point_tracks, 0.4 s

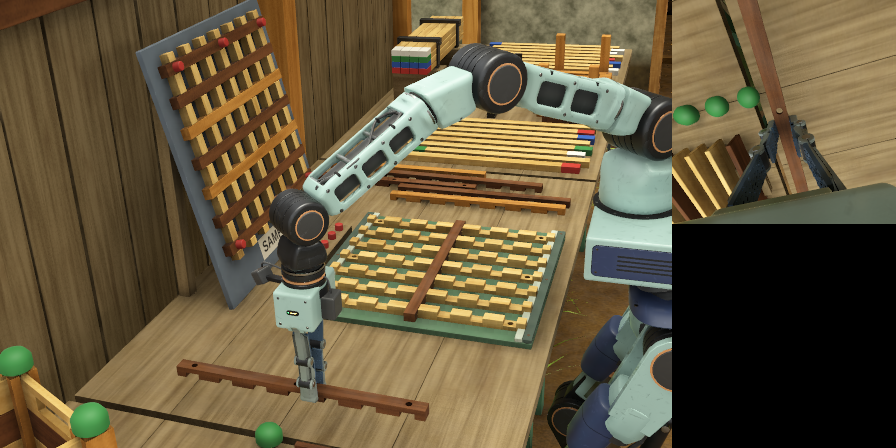R -35 243 1368, 6 90 43, 35 -42 84, 21. Base. Camera 873, -6 -91 -42
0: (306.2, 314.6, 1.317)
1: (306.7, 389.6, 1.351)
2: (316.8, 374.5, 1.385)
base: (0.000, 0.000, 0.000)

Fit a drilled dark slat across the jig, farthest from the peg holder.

0: (306.2, 314.6, 1.317)
1: (307.9, 387.8, 1.355)
2: (315.5, 376.2, 1.381)
base: (-0.001, -0.005, 0.000)
